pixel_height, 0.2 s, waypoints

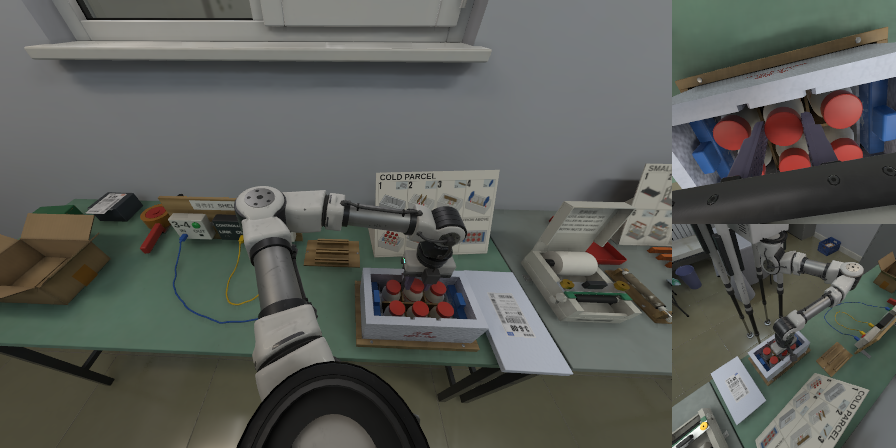R 220 543 322, 0 100 0, 100 0 -4, 38. Base. Camera 660, 0 70 72, 100 0 0

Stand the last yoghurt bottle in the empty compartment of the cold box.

R415286107500500499511 B500500500
